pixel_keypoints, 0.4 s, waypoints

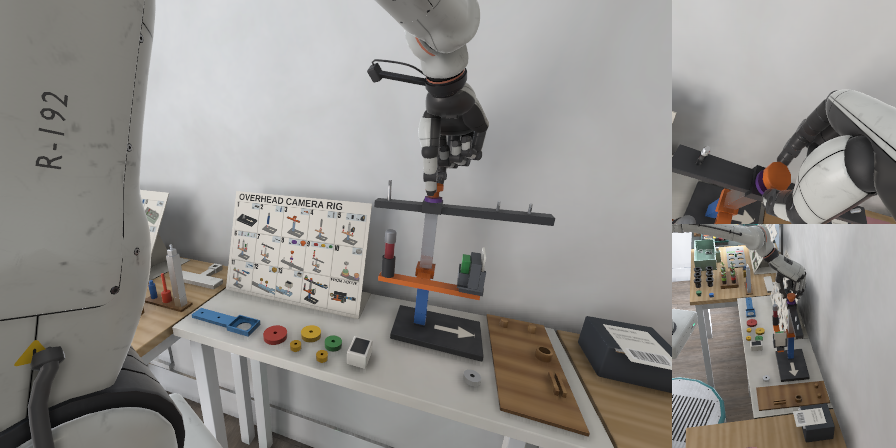R 210 -86 631, 0 95 31, 57 -25 78, 19, tips 21 38 177, 22 93 178, 10 63 99, -14 58 89, -31 58 80. Camera 481, 1 -95 -31

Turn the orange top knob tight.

R603348501594440496601436504t483502499i516499500m500500500r500500500l500500500
